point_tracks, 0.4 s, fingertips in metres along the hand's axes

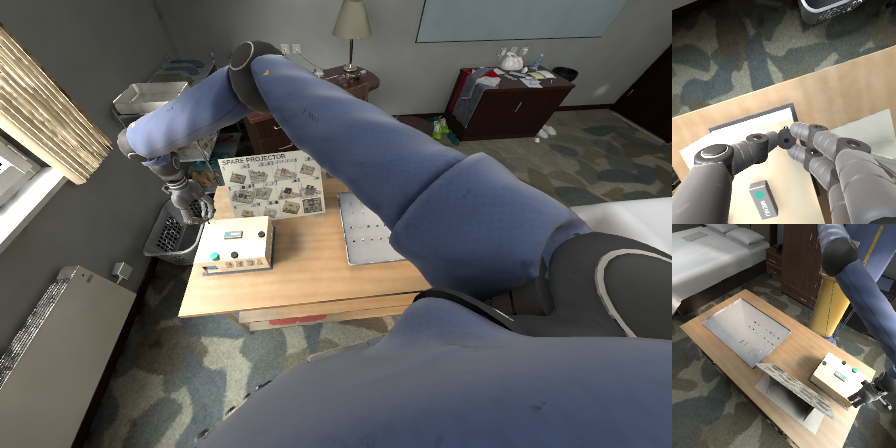R -531 -27 904, 0 61 80, 26 -77 58, 11, tips 0 -17 176, 15 17 177, -15 16 177. Base. Head -26 53. Camera 1649, 0 -60 -80
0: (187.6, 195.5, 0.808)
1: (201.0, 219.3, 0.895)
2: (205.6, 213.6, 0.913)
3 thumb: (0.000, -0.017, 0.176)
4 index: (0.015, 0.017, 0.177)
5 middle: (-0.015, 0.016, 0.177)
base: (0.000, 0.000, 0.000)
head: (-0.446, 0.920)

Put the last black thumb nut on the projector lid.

0: (189.3, 198.0, 0.820)
1: (203.2, 220.2, 0.910)
2: (206.1, 216.5, 0.921)
3 thumb: (0.000, 0.004, 0.166)
4 index: (0.015, -0.001, 0.169)
5 middle: (-0.015, -0.002, 0.170)
